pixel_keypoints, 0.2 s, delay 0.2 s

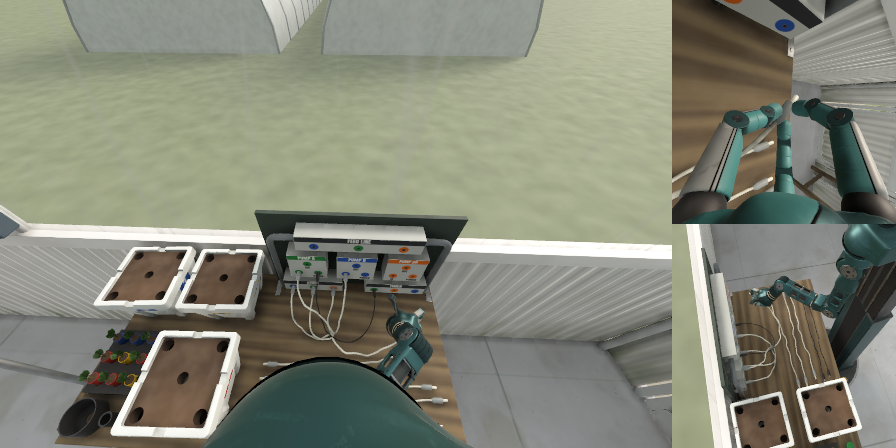R 272 333 805, 58 16 80, 80 6 -60, 15, tips 0 -12 154, 17 10 153, -14 8 153. Base. Camera 1694, 0 -67 -74

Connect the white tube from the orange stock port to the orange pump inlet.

R564644466569628475575629490t500514493i501500500m516490491 B500500500
